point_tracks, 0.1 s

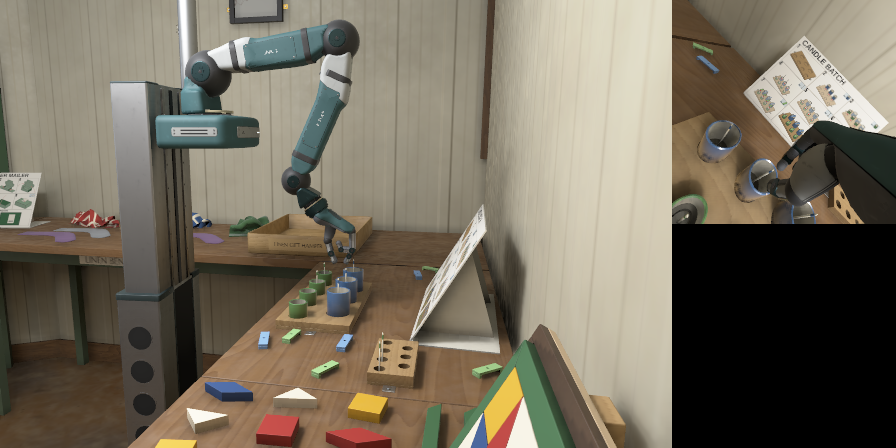R 12 92 1348, 0 98 17, 99 2 -13, 7, tips 15 31 124, 15 62 126, 6 44 74. Base. Camera 456, 0 -99 -17
0: (339.7, 212.9, 1.327)
1: (334.6, 257.7, 1.349)
2: (344.6, 258.0, 1.346)
3: (0.015, 0.031, 0.124)
4: (0.015, 0.062, 0.126)
5: (0.006, 0.044, 0.074)
base: (0.000, 0.000, 0.000)

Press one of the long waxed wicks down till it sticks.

0: (339.7, 212.9, 1.326)
1: (334.6, 257.7, 1.349)
2: (344.6, 258.1, 1.345)
